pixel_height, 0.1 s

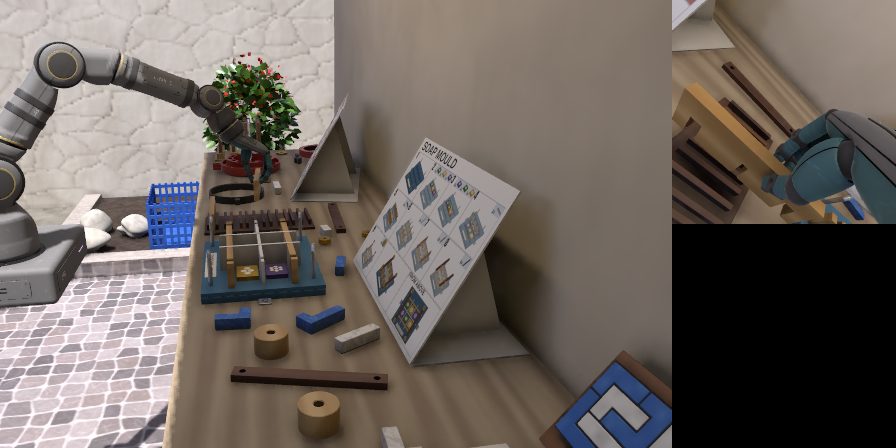R -193 361 1431, 0 100 0, 99 0 11, 8, tips 13 29 105, 18 49 106, 3 49 105. Base. Camera 490, 0 32 95, 100 0 0

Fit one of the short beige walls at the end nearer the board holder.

R254168157500522500492t500510497i499496498m500496498 B500500500
